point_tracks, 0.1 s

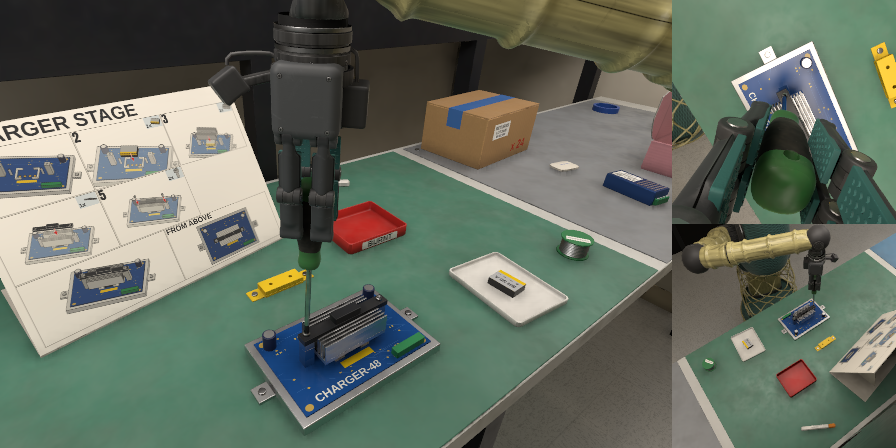R -26 -12 426, -4 86 50, 11 -50 86, 31. Base. Camera 440, 3 -86 -51
0: (311.3, 89.2, 0.365)
1: (305.1, 223.4, 0.404)
2: (313.4, 199.4, 0.448)
base: (0.000, 0.000, 0.000)

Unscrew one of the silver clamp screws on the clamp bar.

0: (309.8, 88.2, 0.365)
1: (308.0, 214.7, 0.417)
2: (311.3, 205.4, 0.434)
